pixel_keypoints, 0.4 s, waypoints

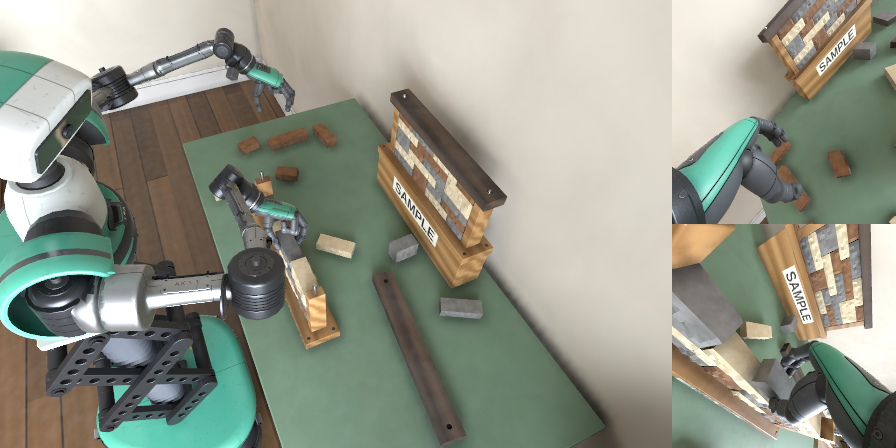R -118 45 1124, 18 90 40, 92 -30 26, 38, tips 15 19 125, 24 72 125, 6 72 125, -11 43 56, -22 42 51. L -180 -338 1302, 1 63 78, -99 10 -7, 64, tips 14 -7 125, 24 -86 126, 7 -87 126, -10 -41 66, -22 -39 60. Base. Camera 1837, 0 -63 -78

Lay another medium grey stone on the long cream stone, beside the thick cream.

R442465503445534505461527501t503538487i498480494m499481492r500500500l500500500 L432269500421326500453323500t500500500m500500500r500500500l500500500 B500500500
